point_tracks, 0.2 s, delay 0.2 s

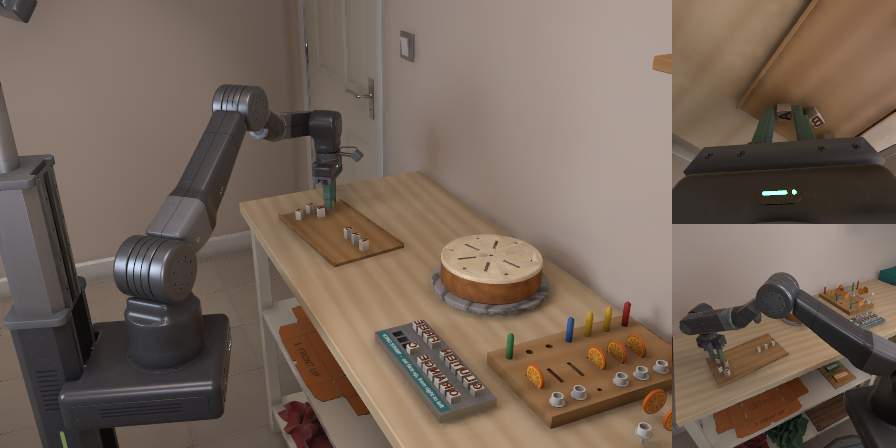R -16 -64 1958, 4 91 42, -29 41 -86, 27. Base. Camera 802, -4 -91 -42
0: (327.4, 160.1, 1.908)
1: (331.6, 197.2, 1.978)
2: (326.6, 203.6, 1.938)
base: (0.000, 0.000, 0.000)

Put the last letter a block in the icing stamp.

0: (327.0, 160.6, 1.908)
1: (330.7, 198.5, 1.972)
2: (327.3, 203.0, 1.945)
